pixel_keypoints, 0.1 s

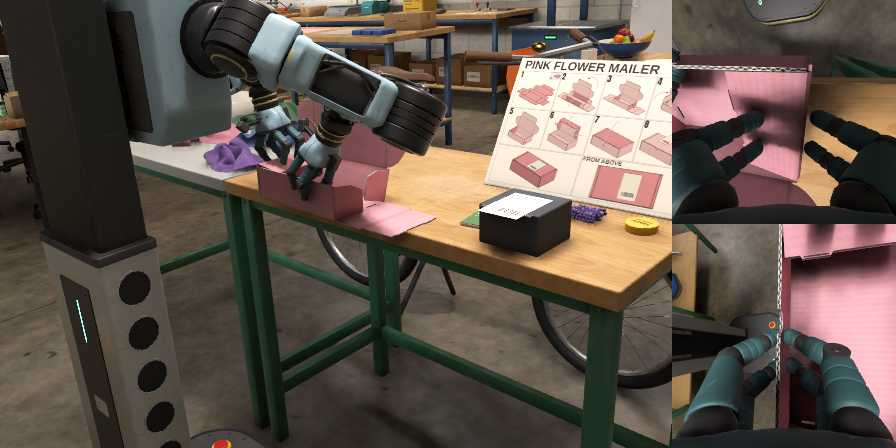R -71 -73 1399, -40 74 54, 73 -10 68, 0, tips 18 -7 130, 19 6 130, -19 8 130, -19 -5 130. L -120 -142 1531, 27 92 26, -62 -4 78, 42, tips 19 32 117, 19 -26 114, -19 -30 117, -19 30 117. Base. Camera 1282, -7 -93 -35

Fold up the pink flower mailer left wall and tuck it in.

R488380500463448500470447500t500519489i500476485m500470479r500527481 L438352500440423506457427504t500498498i500500499m500502498r500498498 B500500500
